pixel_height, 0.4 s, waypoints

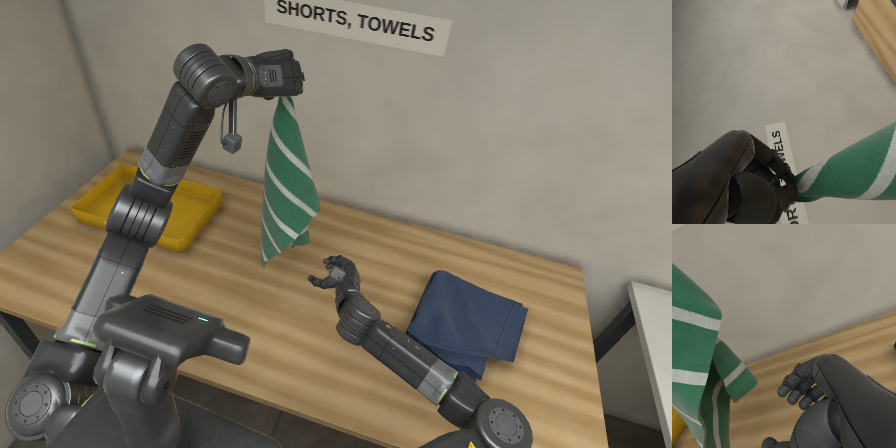R 24 799 673, -68 50 54, 61 -3 79, 45, tips 15 17 124, 21 77 125, 4 77 125, -13 78 122, -27 80 109. L -73 389 784, -4 48 88, -99 12 -11, 0, tips 20 -47 122, 21 -60 127, 4 -49 122, -13 -50 122, -28 -51 109. Base. Camera 1010, 5 69 72, 100 -8 0

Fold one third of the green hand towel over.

R324263230503473509499t500500500i500500500m500500500r500500500l500500500 L282086621500501500500t501470481i497527488m501502498r500499500l500499500 B500500500
